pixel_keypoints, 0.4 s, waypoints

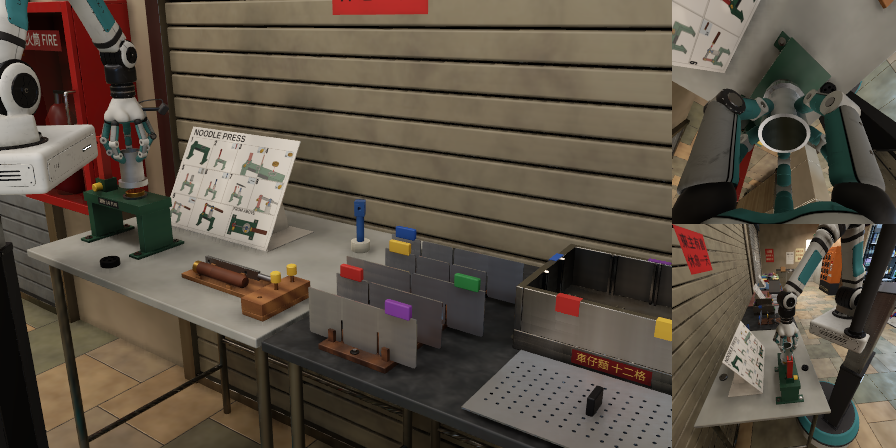R -529 -177 1740, 2 95 32, -81 20 -56, 51, tips 0 -33 145, 32 -11 146, 20 27 146, -20 27 146, -31 -11 146. Base. Camera 615, -2 -95 -31

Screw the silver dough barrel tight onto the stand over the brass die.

R290336504306402501285407506t500523489i468513482m481471481r521472481l533511481 B500500500
